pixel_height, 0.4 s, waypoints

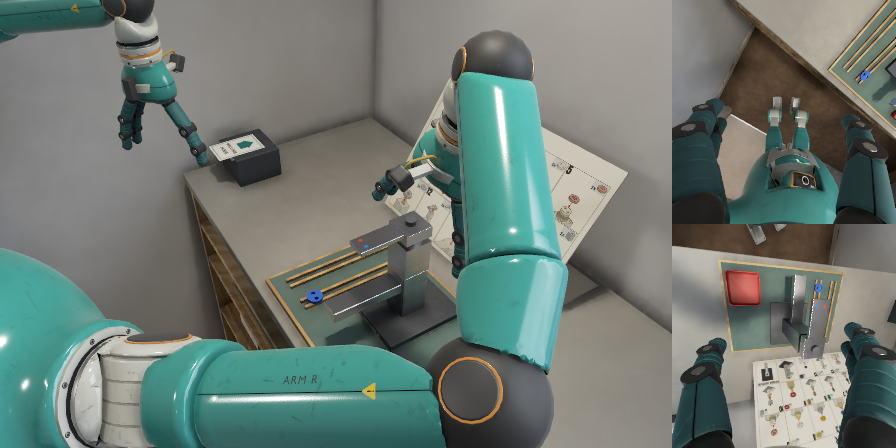R 99 427 529, -19 96 19, -56 -27 78, 126, tips 0 -75 146, 12 74 147, -12 74 147. L -289 433 754, 0 100 0, 89 0 -45, 126, tips 0 75 145, 12 -74 147, -12 -74 147. Base. Camera 714, -2 62 78, 100 3 0

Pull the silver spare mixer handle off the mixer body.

R418213252485508496500 L164146281 B500500500
